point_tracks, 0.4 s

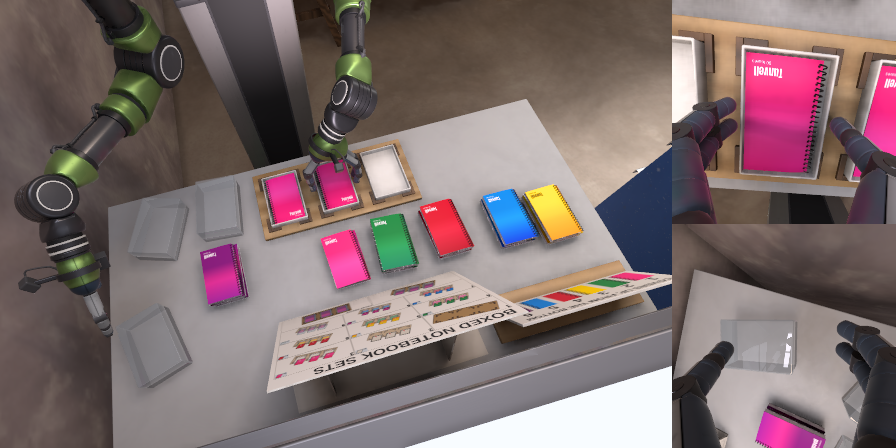R -466 162 747, -14 71 69, -60 -62 51, 102, tips 0 -60 146, 12 59 147, -12 59 146. L -4 -109 962, 12 58 80, -96 27 -5, 92, tips 0 55 145, 12 -54 147, -12 -54 147. Base. Camera 881, -6 -40 -91
0: (77.3, 266.7, 0.665)
1: (106.1, 329.1, 0.716)
2: (88.9, 283.8, 0.778)
3: (0.000, -0.060, 0.146)
4: (0.012, 0.059, 0.147)
5: (-0.012, 0.059, 0.146)
10: (326.7, 144.1, 0.866)
11: (311.8, 185.7, 0.959)
12: (354.6, 173.9, 0.965)
13: (0.000, 0.055, 0.145)
14: (0.012, -0.054, 0.147)
15: (-0.012, -0.054, 0.147)
base: (0.000, 0.000, 0.000)

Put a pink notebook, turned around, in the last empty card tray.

0: (77.3, 266.9, 0.665)
1: (106.2, 329.3, 0.716)
2: (88.9, 283.8, 0.779)
3: (0.000, -0.060, 0.145)
5: (-0.012, 0.060, 0.146)
10: (326.3, 136.1, 0.815)
11: (309.0, 180.2, 0.909)
12: (355.8, 167.6, 0.917)
13: (0.000, 0.058, 0.145)
14: (0.012, -0.057, 0.147)
15: (-0.012, -0.057, 0.147)
